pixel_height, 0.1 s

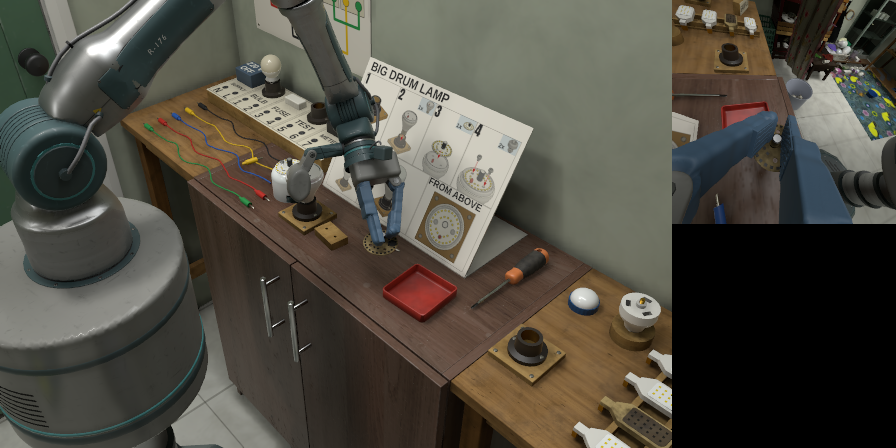R 53 740 903, 20 62 -76, -96 -2 -27, 10. Base. Camera 863, -2 62 79, 100 4 0

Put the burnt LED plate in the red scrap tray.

R403260089500505499498 B500500500
